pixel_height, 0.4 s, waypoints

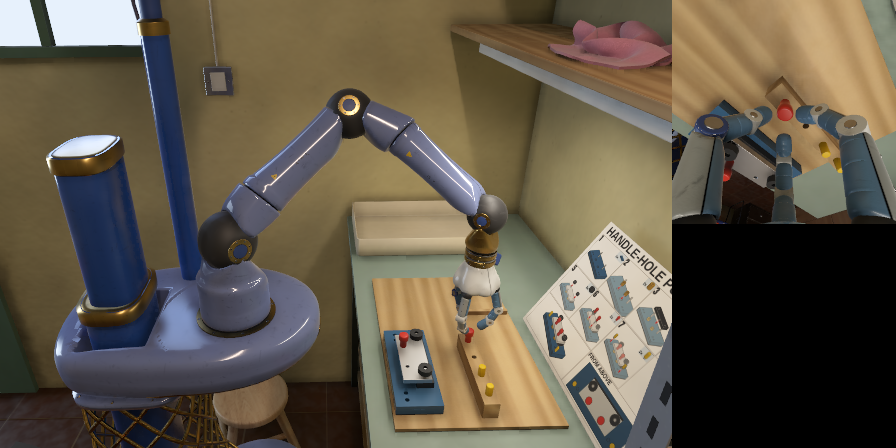R 278 648 825, -1 100 0, 37 0 -93, 29, tips 0 -23 146, 20 11 146, -19 11 146. Base. Camera 744, 0 45 89, 100 1 0

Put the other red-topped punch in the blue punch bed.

R469329074501501498499t500500500i500500500m500500500 B500500500
